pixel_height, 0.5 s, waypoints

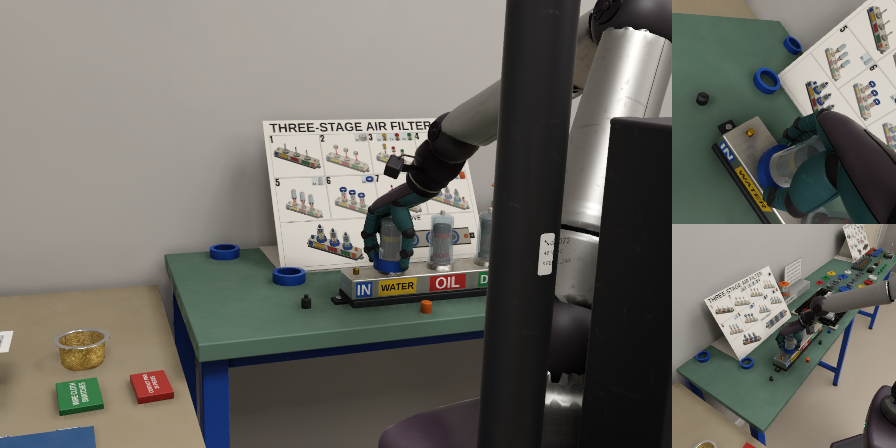R 93 338 1184, 1 100 -1, -67 1 74, 49, tips 15 14 124, 21 78 125, 4 80 125, -13 72 122, -28 75 109. Base. Camera 409, 0 23 97, 100 -2 0

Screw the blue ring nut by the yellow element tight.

R387256070501585500485t503540487i499479495m501487497r500498499l500501500 B500500500
